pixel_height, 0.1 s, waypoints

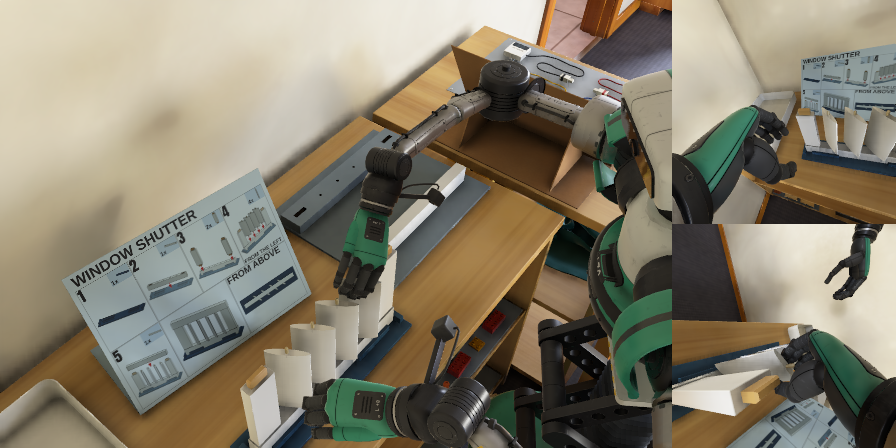R 33 965 771, -36 93 -8, 1 -9 -100, 26, tips 12 27 125, 21 67 125, 4 68 125, -13 70 122, -27 73 109. L 8 867 477, -15 92 36, 98 19 -9, 44, tips 12 -17 124, 21 -76 126, 4 -77 125, -12 -77 121, -28 -79 109. Base. Camera 1174, 0 72 69, 100 0 0

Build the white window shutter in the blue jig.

R355270242500500499516t503491500i500508500m500508500r500505500l500505500 L343405307500499500501t500501500i500500500m499500500r500501500l501500500 B500500500
